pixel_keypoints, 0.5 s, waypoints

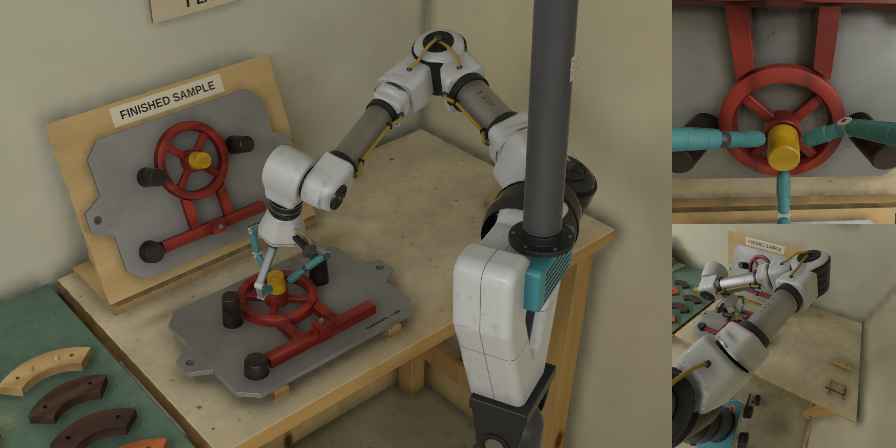R -118 125 1783, -13 74 66, -98 0 -20, 43, tips 0 -28 167, 24 14 167, -24 13 167. Base. Camera 1141, -2 -83 -55

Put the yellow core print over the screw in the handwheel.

R445512488457580490420580489t500496507i504503507m496503507 B501500500
